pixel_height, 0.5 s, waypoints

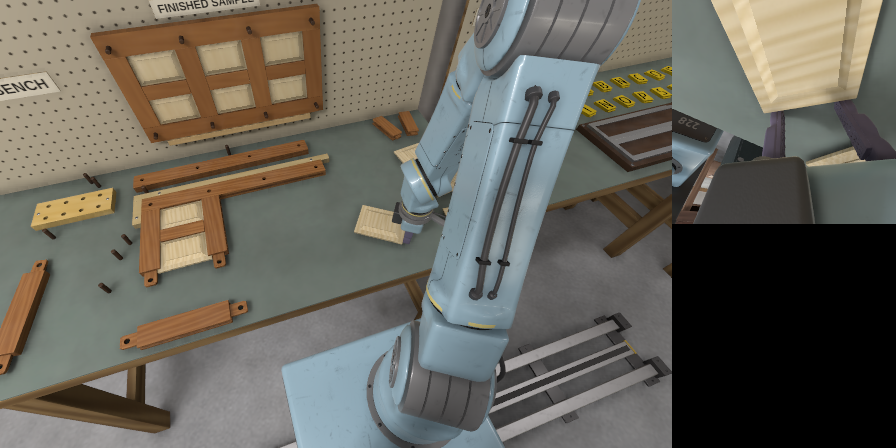R 164 619 419, 0 100 0, 29 0 96, 51. Base. Camera 635, 0 80 59, 100 0 0

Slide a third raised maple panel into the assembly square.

R388232016500508500500 B500500500
